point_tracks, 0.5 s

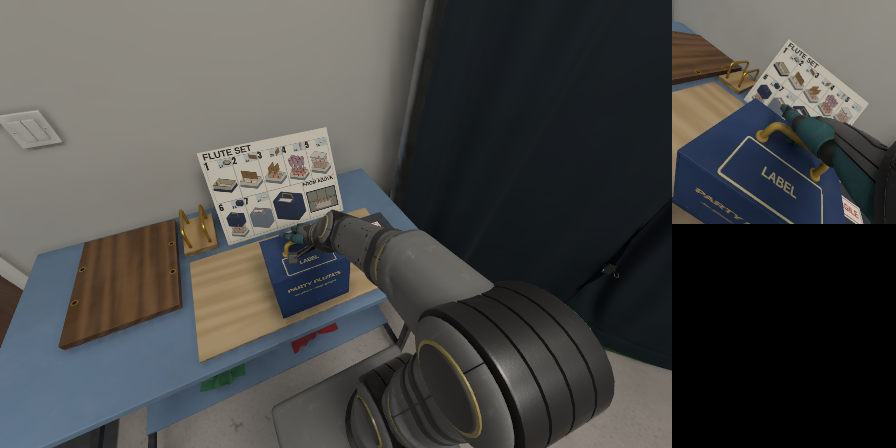R -80 72 655, -20 70 68, -37 -70 61, 0, tips 54 81 67, 19 68 88, 5 79 94. Base. Camera 1512, 0 -71 -71
0: (308.1, 217.3, 0.573)
1: (302.8, 256.3, 0.649)
2: (300.3, 249.9, 0.661)
3: (0.054, 0.081, 0.067)
4: (0.019, 0.068, 0.088)
5: (0.005, 0.079, 0.094)
base: (0.000, 0.000, 0.000)

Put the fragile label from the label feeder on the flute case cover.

0: (305.1, 198.7, 0.547)
1: (299.8, 241.8, 0.623)
2: (297.3, 235.4, 0.635)
5: (0.004, 0.072, 0.093)
